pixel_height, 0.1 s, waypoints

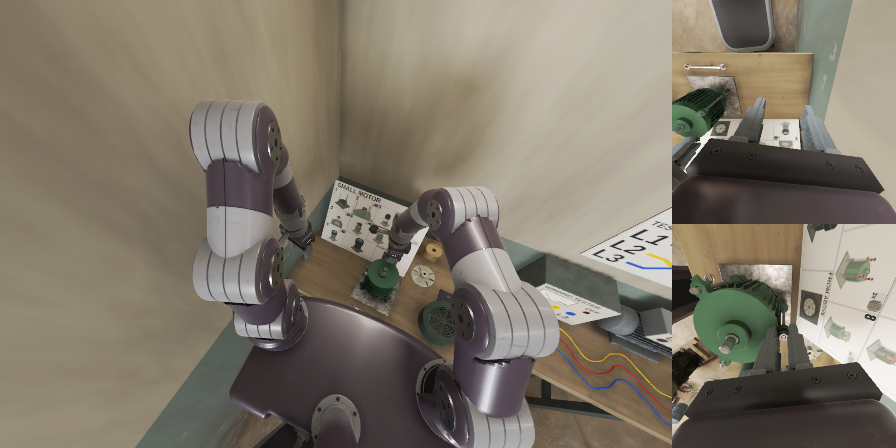R 204 761 369, 0 100 0, 30 0 96, 16. L -113 650 345, 0 100 0, -78 0 62, 50. Base. Camera 948, 0 83 56, 100 0 0

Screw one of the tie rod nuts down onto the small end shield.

R390256188500393500500 L301248298500501500500 B501501500
